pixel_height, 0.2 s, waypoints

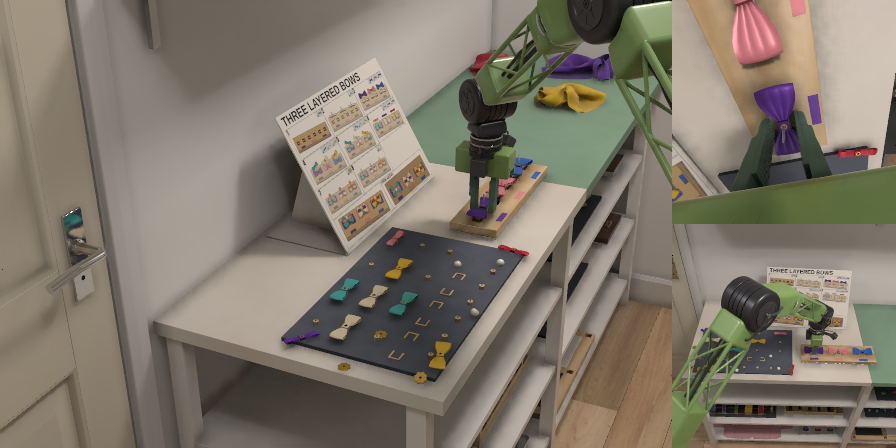R 273 877 1786, 0 100 0, 88 0 -47, 28. Base. Camera 910, -1 45 89, 100 3 0

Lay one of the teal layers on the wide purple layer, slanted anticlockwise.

R482202050 B500500500
